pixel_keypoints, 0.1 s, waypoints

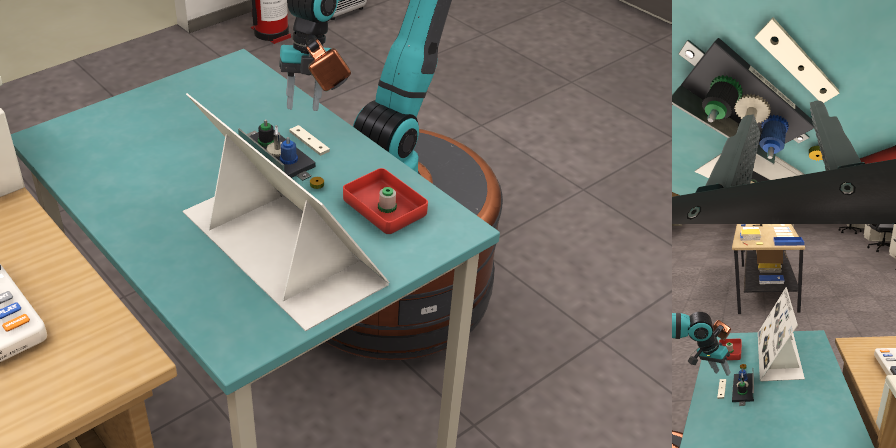R -71 -259 2044, -10 90 42, 98 4 17, 45. Base. Camera 2012, -1 -77 -64

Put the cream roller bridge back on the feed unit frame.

R471248496456329499484324504 B500500500
